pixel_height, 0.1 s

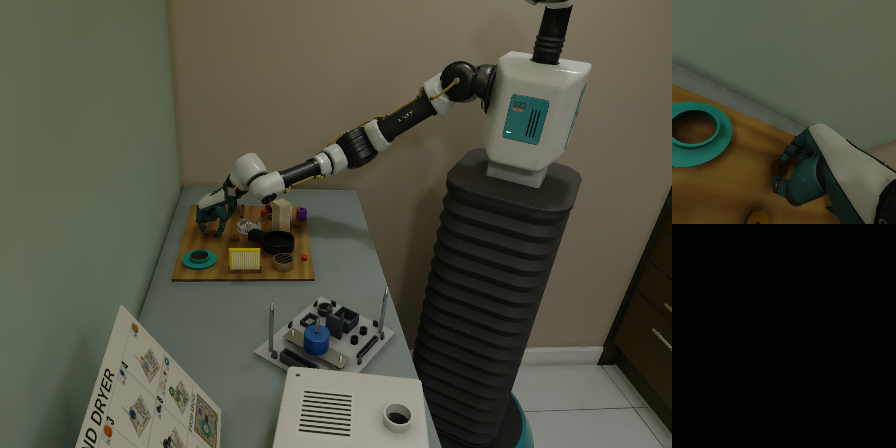R -287 736 1252, 0 100 0, -98 0 17, 11, tips 15 29 124, 16 66 125, 6 45 63, -10 42 57, -22 42 51. Base. Camera 761, 4 48 88, 100 -8 0

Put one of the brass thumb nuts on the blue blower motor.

R211222050500500500489t501508498i501492498m500500500r500500500l500500500 B500500500
